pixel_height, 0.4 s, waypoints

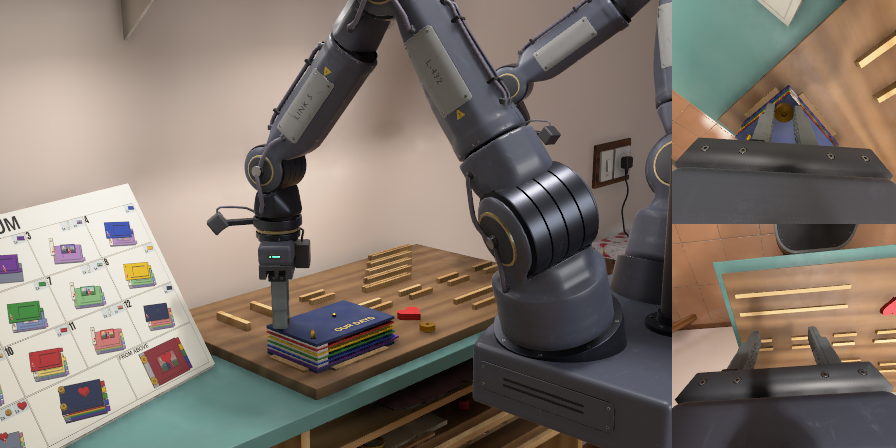R 299 360 1553, 0 100 0, -72 0 -70, 63. L -88 441 1244, 0 100 0, 3 0 100, 24. Base. Camera 519, 0 24 97, 100 2 0

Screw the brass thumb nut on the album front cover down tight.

R507210159 L280315079500486500515 B500500500
